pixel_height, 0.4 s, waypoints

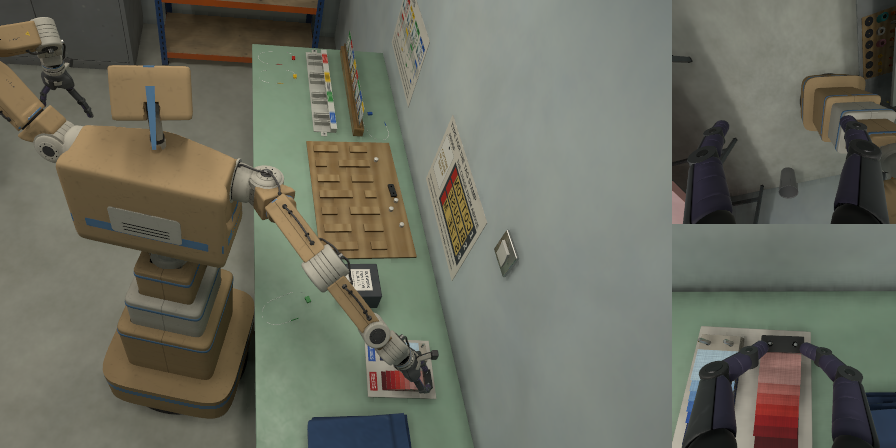R 479 1472 614, 61 79 2, 4 0 -100, 37, tips 0 -27 146, 0 27 147. L -661 1293 1351, 0 100 0, 99 0 -16, 126, tips 0 75 146, 0 -74 147. Base. Camera 1528, 12 79 60, 99 -15 0

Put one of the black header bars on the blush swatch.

R424377049500500500485t500516494i500477491 L065107235 B500500500
